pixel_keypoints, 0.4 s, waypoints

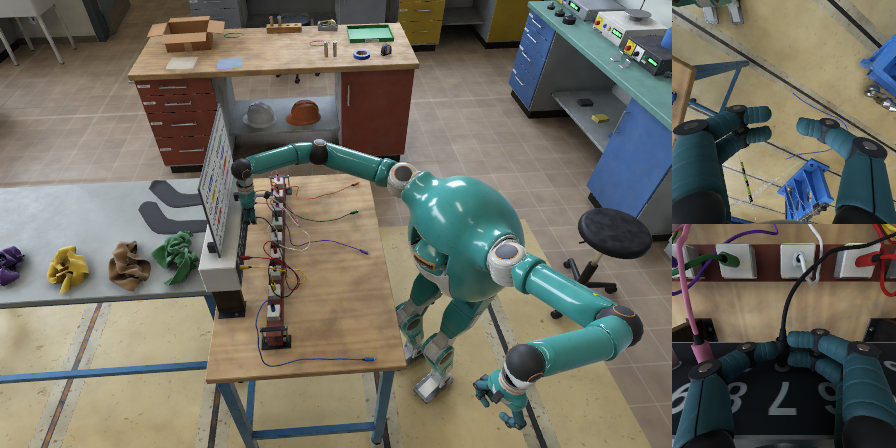R -316 -17 1600, 1 71 70, 12 70 -71, 7, tips 0 -14 129, 12 11 129, -12 10 129. L 378 442 1013, 1 71 70, 54 59 -60, 24, tips 0 21 129, 12 -20 130, -12 -20 130. Base. Camera 1300, -1 -71 -70

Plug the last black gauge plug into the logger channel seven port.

R409456501414490498414493503t500518487i500485491m500486492 L670742500662785502651766498t500500500i500500500m500500500 B500500500
